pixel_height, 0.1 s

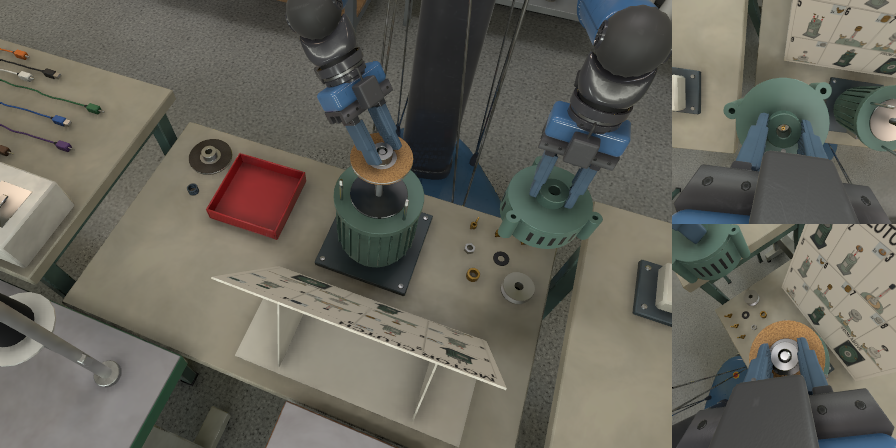R 55 614 490, 43 77 -47, -74 0 -68, 33. L 295 603 401, -11 97 -24, -91 0 41, 39. Base. Camera 914, -2 86 50, 100 3 0

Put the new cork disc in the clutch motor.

R381150296500500500467 L553189313500500500490 B500500500
